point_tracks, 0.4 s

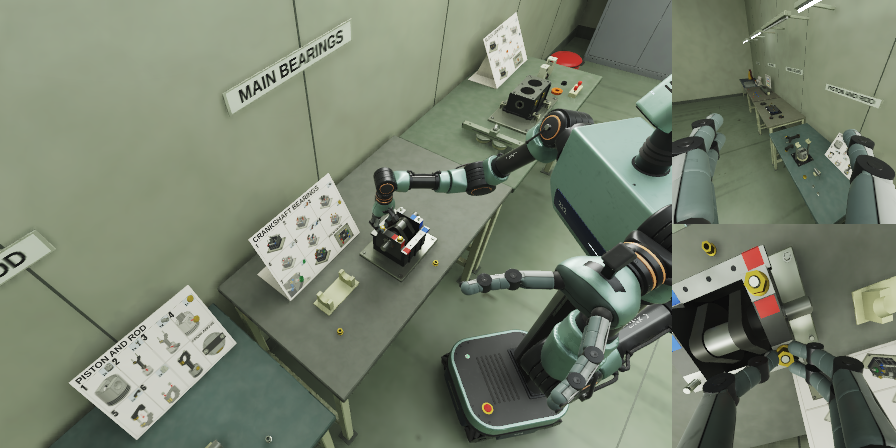R 177 9 1472, 6 64 77, -85 44 -30, 8, tips 0 -13 145, 12 13 146, -12 12 146. L 202 127 445, -89 45 -8, -39 -65 65, 126, tips 0 75 145, 12 -74 147, -12 -74 147. Base. Camera 1315, -7 -64 -77
0: (382.9, 203.7, 1.380)
1: (385.0, 223.7, 1.476)
2: (378.9, 227.0, 1.468)
3: (0.000, -0.013, 0.145)
4: (0.012, 0.013, 0.146)
5: (-0.012, 0.012, 0.146)
10: (599.8, 285.4, 0.455)
11: (472.4, 286.2, 0.493)
12: (561.8, 394.5, 0.398)
13: (0.000, 0.075, 0.145)
14: (0.012, -0.074, 0.147)
15: (-0.012, -0.074, 0.147)
base: (0.000, 0.000, 0.000)

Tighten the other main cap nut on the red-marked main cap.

0: (382.5, 203.8, 1.379)
1: (384.1, 226.0, 1.468)
2: (379.0, 224.7, 1.474)
3: (0.000, 0.003, 0.138)
4: (0.012, 0.003, 0.142)
5: (-0.012, 0.002, 0.141)
10: (599.4, 285.9, 0.455)
11: (472.0, 286.8, 0.493)
12: (561.2, 395.1, 0.398)
